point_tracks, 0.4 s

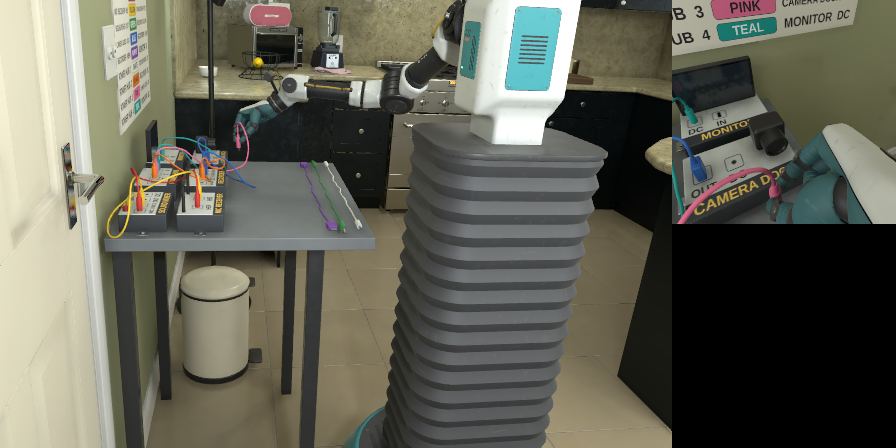R -286 -254 1802, -37 91 -20, -82 -22 52, 1, tips 15 35 124, 16 58 126, 6 45 64, -10 42 57, -22 41 52. Base. Camera 1338, 6 -94 -34
0: (254.7, 102.2, 1.825)
1: (241.3, 137.9, 1.797)
2: (236.1, 136.8, 1.807)
3: (0.015, 0.035, 0.124)
4: (0.016, 0.058, 0.126)
5: (0.006, 0.045, 0.064)
6: (-0.010, 0.042, 0.057)
7: (-0.022, 0.041, 0.052)
base: (0.000, 0.000, 0.000)

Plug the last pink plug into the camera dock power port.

0: (254.5, 102.2, 1.826)
1: (240.5, 137.5, 1.796)
2: (235.4, 136.5, 1.806)
3: (0.016, 0.044, 0.121)
4: (0.017, 0.049, 0.123)
5: (0.006, 0.044, 0.064)
6: (-0.010, 0.043, 0.057)
7: (-0.021, 0.041, 0.053)
